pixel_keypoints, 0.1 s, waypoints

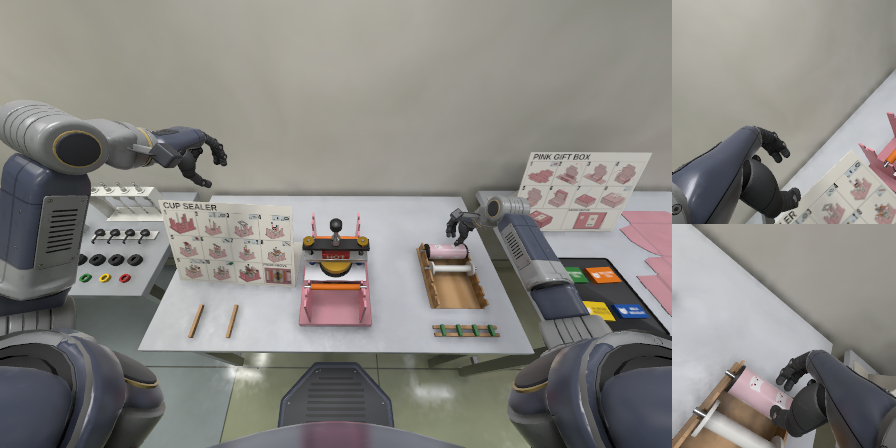R 409 50 775, 0 77 64, 1 -64 77, 28, tips 15 26 124, 24 69 126, 6 68 125, -10 40 66, -21 39 60. L -270 -116 492, 7 40 91, -26 89 -37, 44, tips 15 -17 124, 24 -76 125, 6 -76 125, -10 -40 66, -21 -40 59. Base. Head 0 52. Camera 1509, 0 -61 -79

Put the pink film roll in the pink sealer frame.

R625488538615533540612522528t500501500i500500499m501499500r500500500l501500499 L337356501369440498384401503t500500500i501500500m500500500r500500500l500500500 B500500500 E499499
